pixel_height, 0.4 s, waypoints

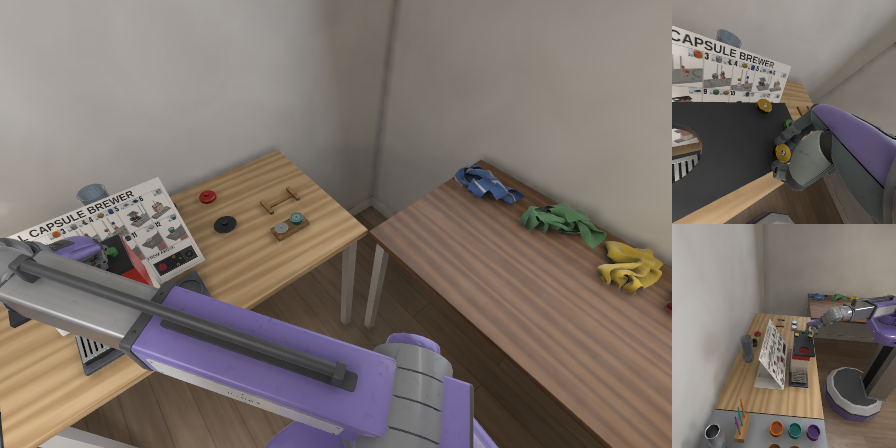R -523 591 380, 0 100 0, 19 0 98, 22, tips 12 29 122, 24 64 123, 5 68 124, -8 28 65, -17 31 57. Base. Camera 894, 0 75 66, 100 0 0

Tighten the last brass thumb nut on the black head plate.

R092272303499454501513t502494500i500509500m501506499r499501506l499500506 B500500500
